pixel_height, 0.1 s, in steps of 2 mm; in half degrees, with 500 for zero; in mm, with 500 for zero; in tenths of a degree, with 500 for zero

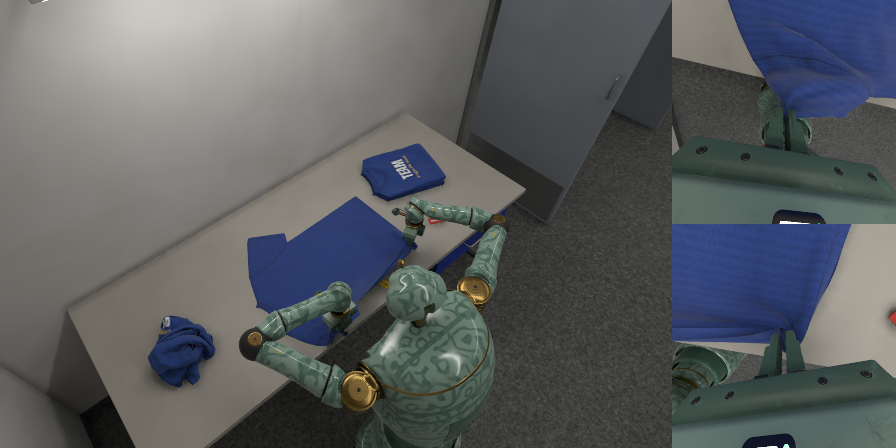R 267 1454 1085, 0 100 0, 43 0 90, 8. L -21 1417 694, 0 100 -1, 77 0 64, 5. Base. Camera 2342, -2 77 63, 100 3 0

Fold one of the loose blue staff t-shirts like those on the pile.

R410242442500500500501 L342332456500500500498 B500500500
